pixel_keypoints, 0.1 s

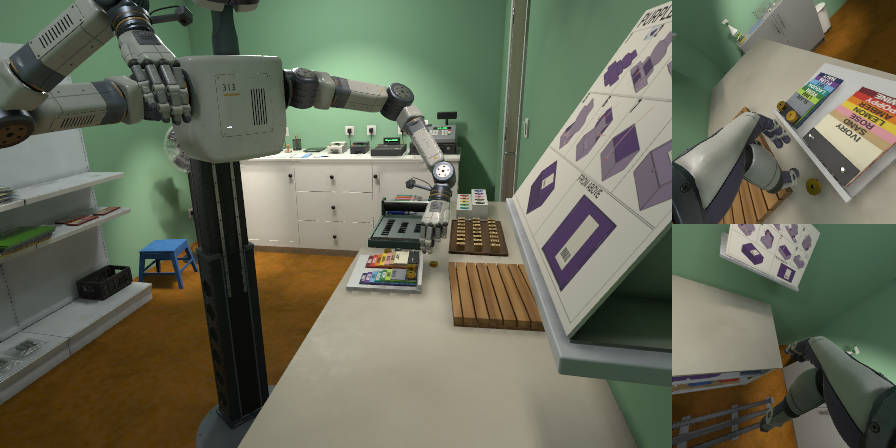R -281 -184 755, 5 95 30, 64 20 -74, 96, tips 15 -12 123, 21 106 124, 4 106 125, -13 107 122, -28 104 102. L 282 67 1354, 4 95 30, 43 -29 86, 40, tips 15 -19 124, 23 -74 126, 6 -74 125, -10 -40 66, -21 -39 59. Base. Camera 559, -5 -95 -29

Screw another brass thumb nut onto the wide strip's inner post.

R322222500 L596479522592529526597541516t500500500i500499500m500500500r500500500l501500499 B500500500
